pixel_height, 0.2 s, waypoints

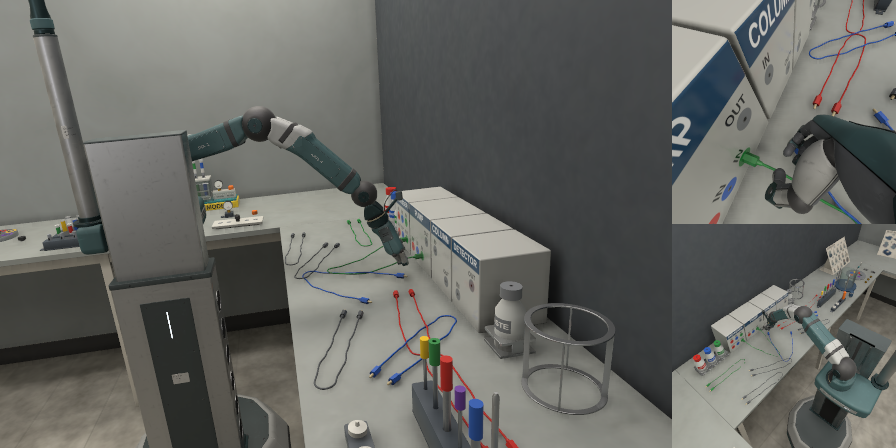R 168 530 1321, 42 71 56, 11 57 -81, 12, tips 17 28 106, 18 66 107, 6 44 74. Base. Camera 588, -2 30 95, 100 8 0

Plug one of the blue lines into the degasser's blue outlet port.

R390248083500502501500t500500500i499500500m500500500 B500500499
